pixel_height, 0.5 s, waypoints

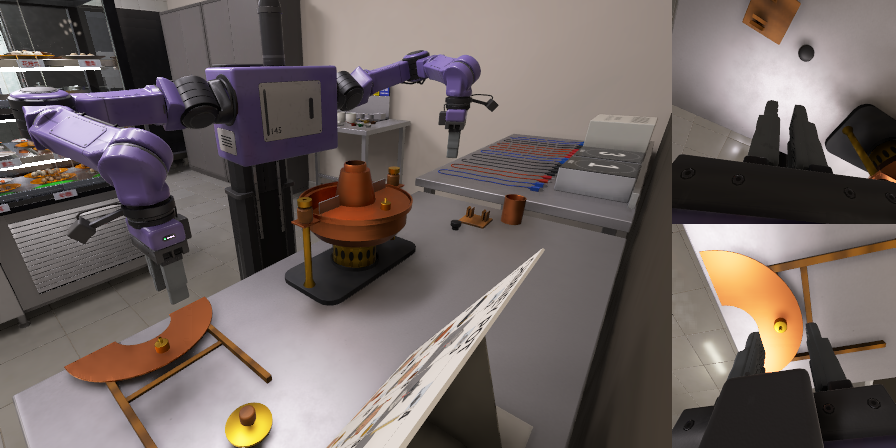R -277 325 473, 1 100 0, 74 0 -67, 44. L 333 233 997, 1 100 0, -38 0 -93, 14. Base. Camera 455, -1 41 91, 100 2 0

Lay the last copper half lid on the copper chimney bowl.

R148303111499500501500 L451152221 B500500500
